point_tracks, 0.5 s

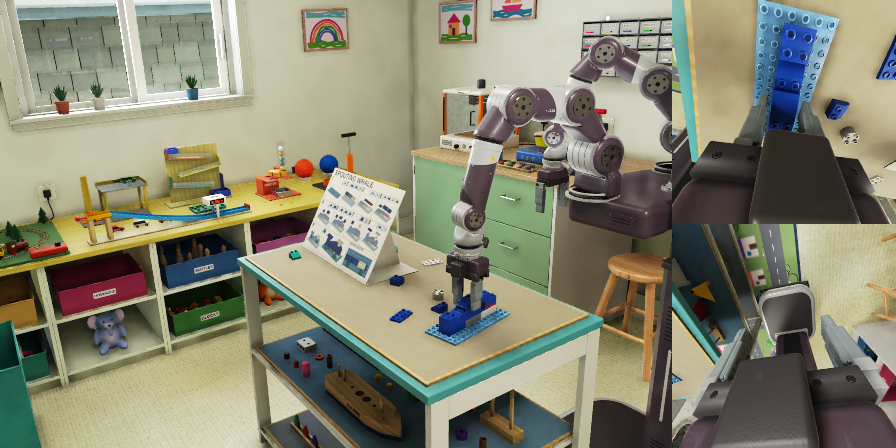R 687 -59 1908, 5 95 31, 85 -20 49, 94. L 326 193 1489, 5 95 31, -66 -20 73, 43. Base. Camera 731, -5 -95 -31
0: (552.5, 167.8, 1.872)
1: (538.0, 208.0, 1.881)
2: (562.0, 201.2, 1.936)
10: (466.6, 255.6, 1.452)
11: (455.7, 296.9, 1.512)
12: (476.2, 304.4, 1.466)
base: (0.000, 0.000, 0.000)

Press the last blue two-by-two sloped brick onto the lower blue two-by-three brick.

0: (552.6, 167.8, 1.872)
1: (538.1, 208.0, 1.881)
2: (562.1, 201.2, 1.936)
10: (465.7, 242.6, 1.445)
11: (454.8, 284.5, 1.505)
12: (475.3, 291.6, 1.459)
